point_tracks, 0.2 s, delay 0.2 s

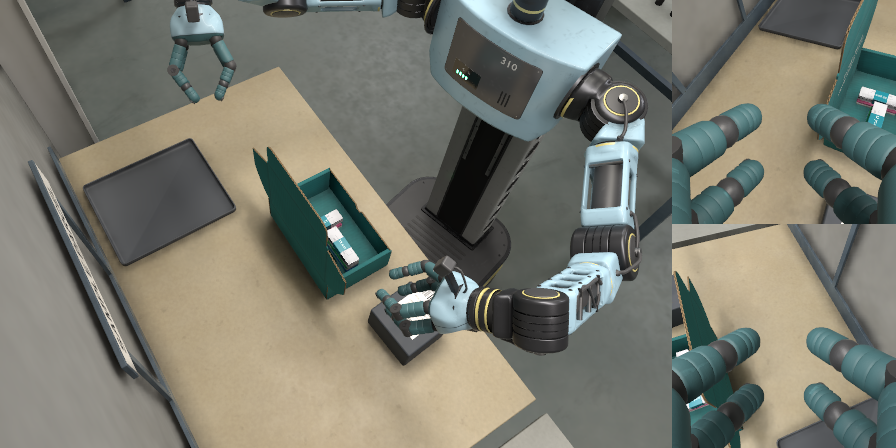R -213 -215 912, 10 98 19, -98 13 -17, 25, tips 19 -21 132, 19 20 131, -19 20 131, -19 -20 131. L 90 104 839, -75 -7 66, 52 -68 52, 24, tips 19 20 131, 19 -20 131, -19 -20 131, -19 20 131. Base. Camera 1133, 5 -48 -87
0: (194.2, 15.2, 0.889)
1: (218.9, 90.6, 0.916)
2: (191.3, 93.2, 0.909)
3: (0.019, -0.021, 0.132)
4: (0.019, 0.020, 0.131)
5: (-0.019, 0.020, 0.131)
6: (-0.019, -0.020, 0.131)
10: (466.5, 305.2, 0.760)
11: (401.2, 281.4, 0.850)
12: (387.7, 303.1, 0.828)
13: (0.019, 0.020, 0.131)
14: (0.019, -0.020, 0.131)
15: (-0.019, -0.020, 0.131)
16: (-0.019, 0.020, 0.131)
base: (0.000, 0.000, 0.000)

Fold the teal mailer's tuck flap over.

0: (199.3, 11.9, 0.887)
1: (223.7, 87.7, 0.913)
2: (195.9, 90.1, 0.906)
10: (472.4, 303.4, 0.759)
11: (406.2, 279.7, 0.849)
12: (392.8, 301.3, 0.826)
base: (-0.046, 0.059, -0.170)
